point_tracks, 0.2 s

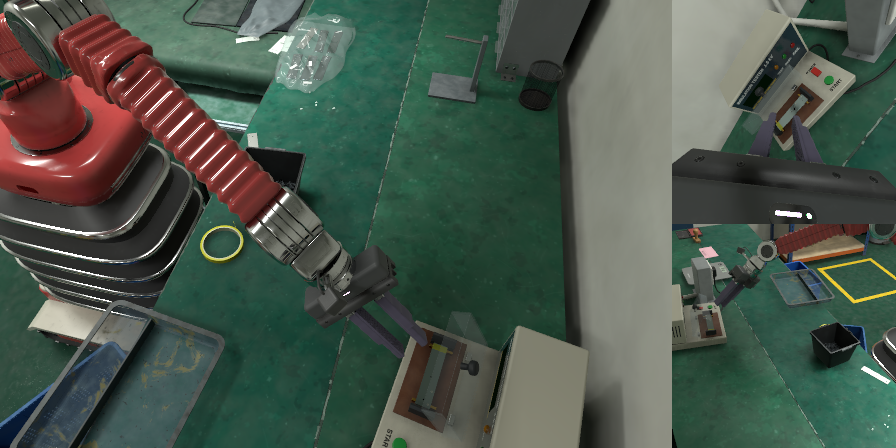R 109 178 724, 64 64 42, -77 53 35, 30. Camera 827, 0 -59 -81
0: (358.2, 294.8, 0.673)
1: (420.8, 333.1, 0.715)
2: (393.5, 348.0, 0.733)

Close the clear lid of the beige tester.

0: (355.1, 289.0, 0.664)
1: (420.8, 324.7, 0.707)
2: (393.4, 347.8, 0.714)
